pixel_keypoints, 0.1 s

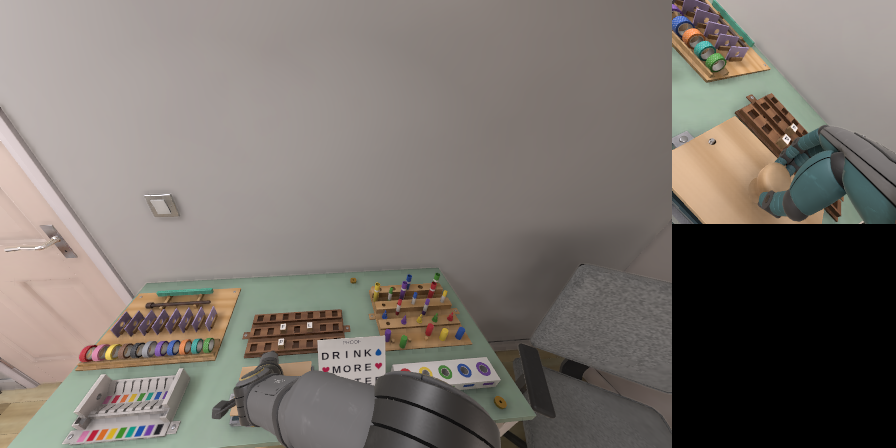R -163 387 559, -4 85 53, -12 -53 84, 25, tips 14 19 105, 18 58 105, 4 56 105. Base. Camera 723, 0 -85 -53

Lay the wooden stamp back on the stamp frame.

R429694512435742521436722499t501514497i500491498m500497500 B500500500
